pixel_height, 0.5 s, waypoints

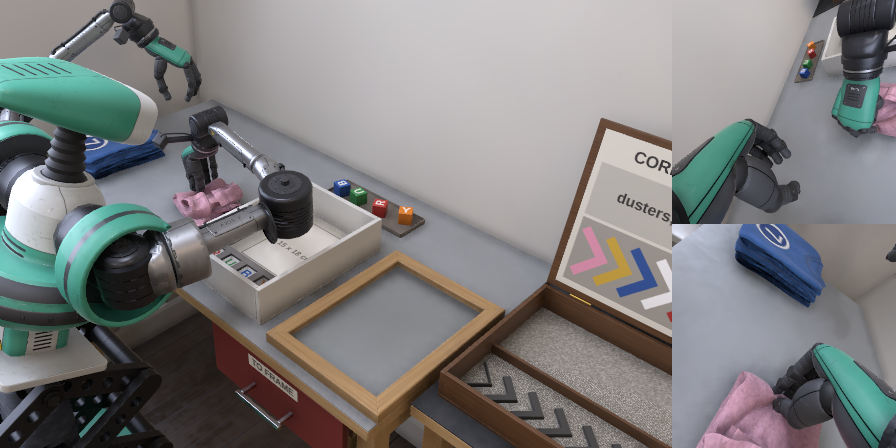R -304 853 1397, 6 99 -10, -47 12 87, 0, tips 13 34 124, 21 48 125, 3 49 126, -13 48 122, -28 49 110. L -360 687 1551, 0 100 0, -100 0 0, 31, tips 15 -24 124, 21 -70 125, 4 -70 126, -12 -70 121, -28 -72 109. Base. Camera 873, 1 56 83, 100 -2 0

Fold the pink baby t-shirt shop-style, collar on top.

R198182040501502501500t507539480i497478488m502488493r500499500l500500500 L177094187500500500499t500500500i500499500m500499500l500500500 B500500500
